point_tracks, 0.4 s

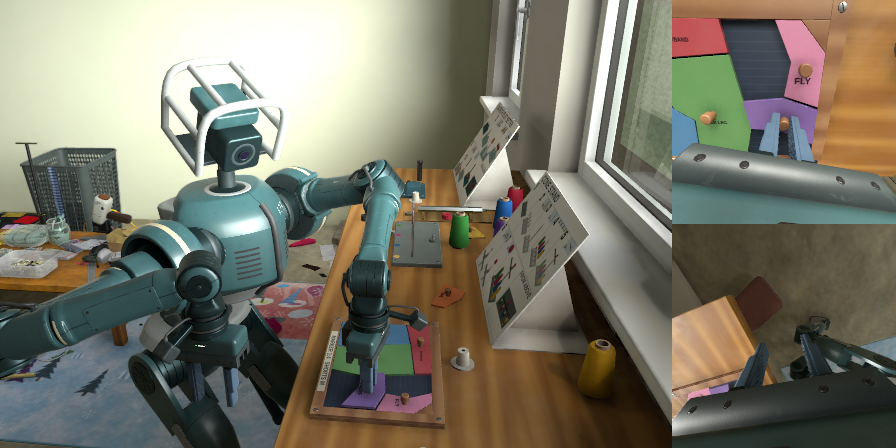R -190 268 885, 2 93 38, -97 -7 24, 46. L 59 284 1012, 2 93 37, -35 36 -87, 13. Base. Camera 676, -2 -93 -37
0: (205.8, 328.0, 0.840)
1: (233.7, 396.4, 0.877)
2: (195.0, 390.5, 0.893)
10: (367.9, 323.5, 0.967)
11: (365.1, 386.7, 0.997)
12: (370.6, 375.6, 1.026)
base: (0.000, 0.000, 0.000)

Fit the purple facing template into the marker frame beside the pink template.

0: (205.7, 328.0, 0.840)
1: (233.8, 396.4, 0.877)
2: (195.1, 390.6, 0.893)
10: (368.2, 326.8, 0.968)
11: (366.6, 387.5, 1.004)
12: (369.8, 380.8, 1.022)
